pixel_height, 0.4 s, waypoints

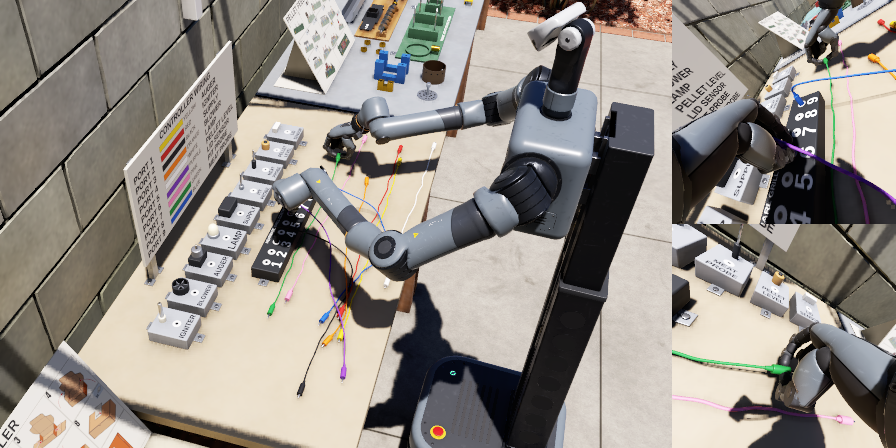R 46 1340 1817, -3 100 -5, -84 0 55, 0, tips 16 34 107, 25 55 109, 6 45 65, -14 43 57. L -87 1300 1524, -1 98 19, 25 19 -95, 5, tips 18 -37 123, 25 -61 125, 6 -58 125, -14 -43 57. Base. Camera 1361, 2 66 75, 100 -3 0

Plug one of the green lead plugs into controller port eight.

R337150069473485506500t503510496i499491494m500500498r500500500 L290201082500500500522t498512500i501491499m500487499r500501505 B500500500
